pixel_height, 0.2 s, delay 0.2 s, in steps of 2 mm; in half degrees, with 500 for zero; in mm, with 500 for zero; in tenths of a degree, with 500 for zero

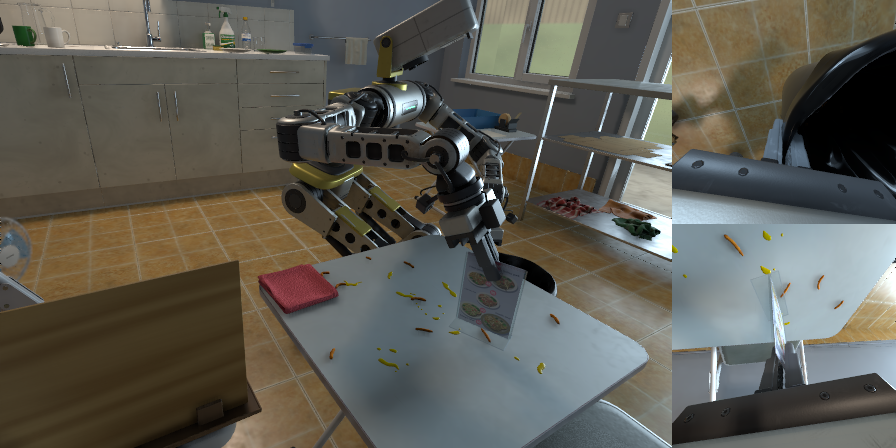R 267 327 560, 46 86 -21, 60 -13 79, 5. L 454 583 1041, 1 99 -12, 8 -12 -99, 6. Base. Camera 1012, 2 41 91, 100 -4 0

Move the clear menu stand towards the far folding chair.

R510310342499541500496 L480262215499500500494
